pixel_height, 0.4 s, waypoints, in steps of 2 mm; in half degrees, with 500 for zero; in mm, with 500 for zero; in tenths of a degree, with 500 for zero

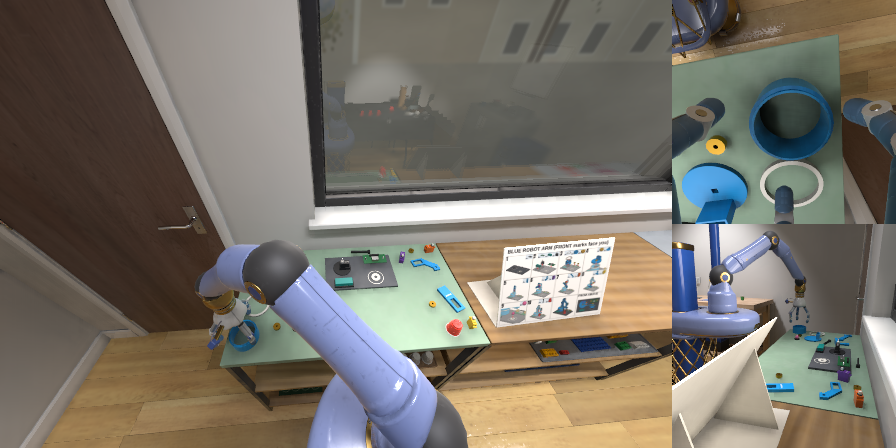R -310 738 316, 0 100 -1, -81 1 58, 105, tips 0 -61 147, 52 31 147, -52 30 147. Base. Camera 1623, 0 66 75, 100 0 0

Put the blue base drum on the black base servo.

R242333418500500500501t500500500i500500500m500500500 B500500500
